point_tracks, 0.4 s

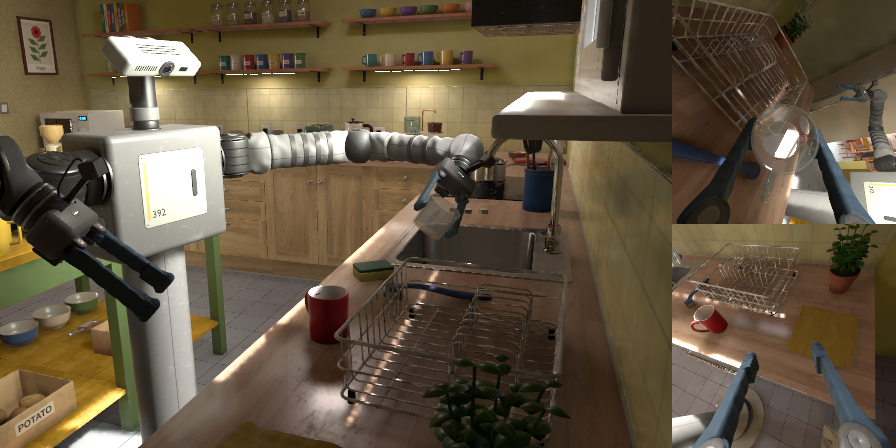R -248 92 747, 74 63 24, 10 25 -96, 83. L 219 -15 1206, -41 64 -65, -74 -65 -17, 77. Camera 492, -1 -97 -25
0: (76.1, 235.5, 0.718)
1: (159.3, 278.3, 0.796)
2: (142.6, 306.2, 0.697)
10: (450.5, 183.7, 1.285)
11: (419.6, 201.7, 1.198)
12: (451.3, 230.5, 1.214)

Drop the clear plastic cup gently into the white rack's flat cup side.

0: (75.9, 235.6, 0.718)
1: (159.1, 278.2, 0.796)
2: (142.5, 306.2, 0.697)
10: (448.6, 185.0, 1.186)
11: (411.3, 217.6, 1.125)
12: (452.8, 238.3, 1.124)
